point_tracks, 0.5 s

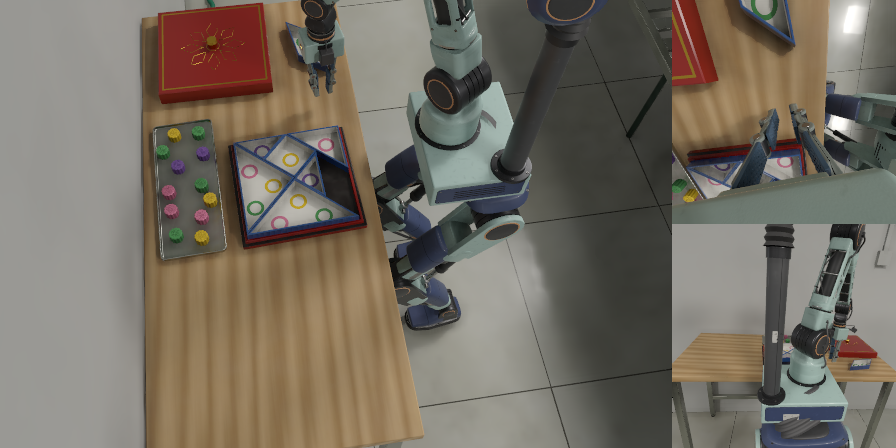R -34 -344 1683, 0 48 87, 95 -27 15, 22. Base. Camera 1378, -1 -48 -88
0: (320.5, 51.1, 1.578)
1: (313.3, 87.1, 1.680)
2: (329.3, 83.1, 1.687)
base: (0.000, 0.000, 0.000)

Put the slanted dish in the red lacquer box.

0: (320.4, 51.0, 1.579)
1: (313.2, 87.0, 1.681)
2: (329.3, 83.0, 1.687)
base: (-0.003, -0.082, 0.000)
